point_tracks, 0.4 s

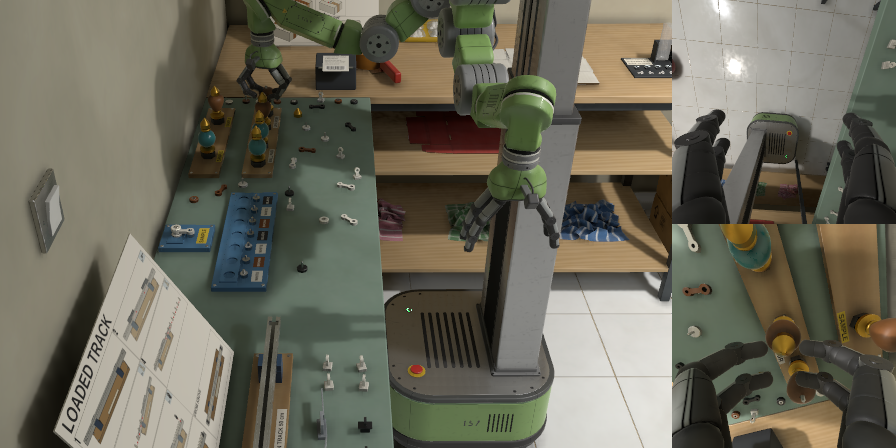R -186 -335 2155, 0 83 55, -95 -18 26, 30, tips 19 -23 131, 18 23 131, -18 20 130, -18 -20 130. L 300 23 1414, 0 83 56, -100 4 -5, 126, tips 18 74 147, 18 -74 147, -18 -74 147, -18 74 147. Base. Camera 1016, -1 -83 -56
0: (262.2, 52.8, 2.088)
1: (273.2, 97.2, 2.148)
2: (255.5, 94.6, 2.161)
3: (0.019, -0.023, 0.131)
4: (0.018, 0.023, 0.131)
5: (-0.018, 0.020, 0.130)
6: (-0.018, -0.020, 0.130)
10: (516.8, 176.4, 1.347)
11: (466.7, 238.0, 1.410)
12: (550.0, 234.6, 1.418)
13: (0.018, 0.074, 0.147)
14: (0.018, -0.074, 0.147)
15: (-0.018, -0.074, 0.147)
16: (-0.018, 0.074, 0.147)
base: (0.000, 0.000, 0.000)

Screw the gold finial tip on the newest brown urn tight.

0: (261.2, 52.5, 2.088)
1: (272.5, 96.4, 2.151)
2: (254.2, 94.9, 2.159)
3: (0.019, -0.024, 0.131)
5: (-0.018, 0.023, 0.131)
6: (-0.018, -0.022, 0.130)
10: (516.6, 176.6, 1.347)
11: (466.6, 238.2, 1.410)
12: (549.9, 234.7, 1.417)
